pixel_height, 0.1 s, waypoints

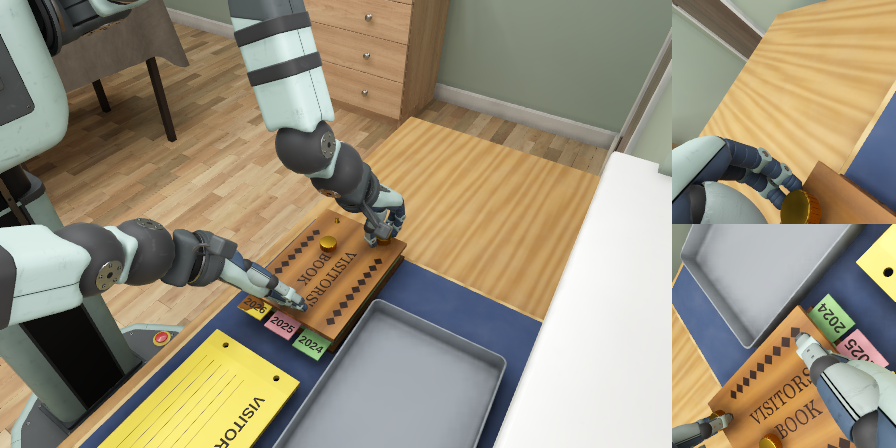R -54 449 432, 69 3 72, 22 94 -26, 25, tips 47 87 62, 22 121 81, 4 129 86, -15 121 82. L 77 526 538, -1 100 0, -70 -1 -72, 29, tips 12 -20 103, 21 -62 106, 4 -60 105, -8 -35 48. Base. Camera 595, 0 68 73, 100 -1 0

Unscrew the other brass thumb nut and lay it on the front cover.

R294250142499500501502t500500500i500501499m497505494r500500500 L381235069500532500501t500500500i499499500m500499500r500501504 B500500500
